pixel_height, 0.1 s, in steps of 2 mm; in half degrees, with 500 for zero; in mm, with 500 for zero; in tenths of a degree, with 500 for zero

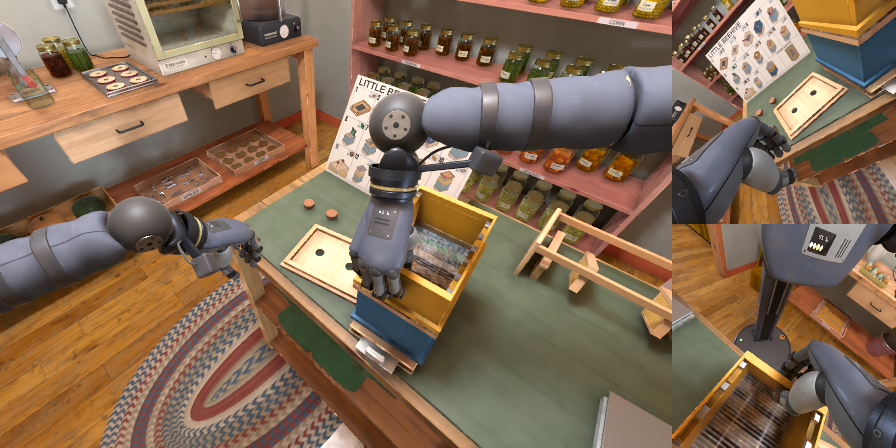R 98 387 257, 30 95 7, -47 21 -86, 13, tips 15 33 124, 19 62 125, 4 61 124, -13 58 121, -28 59 110. L -179 486 352, 0 100 0, -62 0 -78, 24, tips 15 -27 124, 21 -66 125, 4 -66 125, -12 -67 122, -28 -68 109. Base. Camera 1420, 0 72 69, 100 0 0

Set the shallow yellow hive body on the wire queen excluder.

R401279517500500500505t500496500i499502500m500502500r500505500l500505500 L242266467500500500499t500500500r500500500l500500500 B500500500
